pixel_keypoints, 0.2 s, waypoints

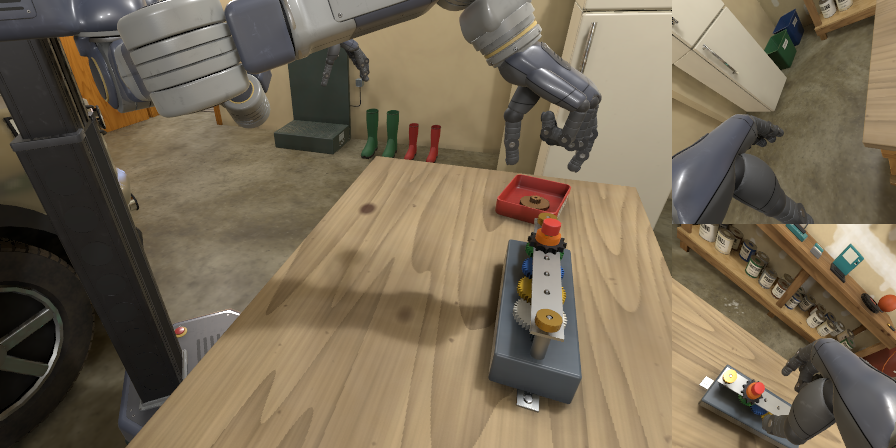R 259 -82 495, 6 85 53, 92 16 -37, 36, tips 15 11 125, 16 81 126, 6 44 73, -10 41 63, -22 39 56. L 25 -388 1066, 5 84 53, -95 21 -25, 96, tips 15 12 123, 21 -106 124, 4 -106 125, -13 -107 122, -28 -104 102. Base. Camera 429, -5 -84 -53

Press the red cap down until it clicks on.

R711215495664372497717378493t500498500i500503500m500499501r500500501l501500501 L507209500488287500528279500 B500500500
